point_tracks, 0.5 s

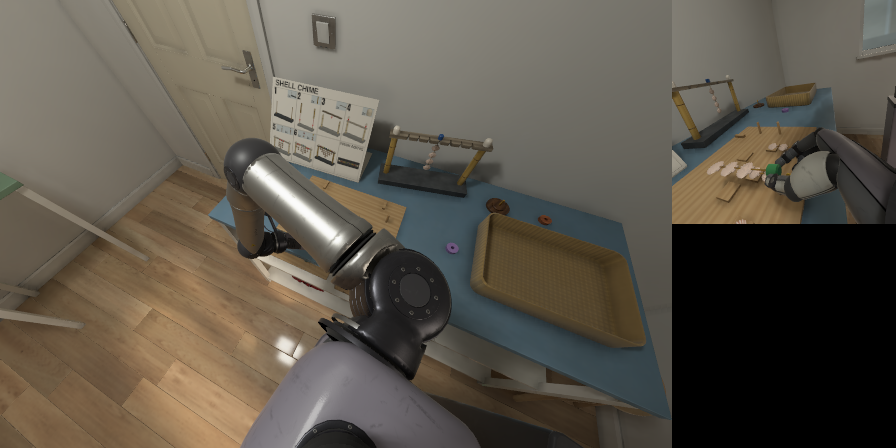R -64 13 709, 40 -39 83, 89 36 -26, 4, tips 13 28 105, 13 53 106, 5 37 58, -8 35 51. Base. Head -55 58. Camera 1491, 0 -53 -85
0: (293.7, 245.0, 0.609)
1: (311.4, 225.9, 0.712)
2: (318.0, 228.7, 0.705)
3: (0.013, 0.028, 0.105)
4: (0.013, 0.053, 0.106)
5: (0.005, 0.037, 0.058)
6: (-0.008, 0.035, 0.051)
base: (0.000, 0.000, 0.000)
head: (-0.961, 1.011)

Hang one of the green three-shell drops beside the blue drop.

0: (284.5, 219.0, 0.500)
1: (307.8, 201.0, 0.602)
2: (314.2, 203.6, 0.597)
3: (0.013, 0.034, 0.103)
4: (0.014, 0.046, 0.104)
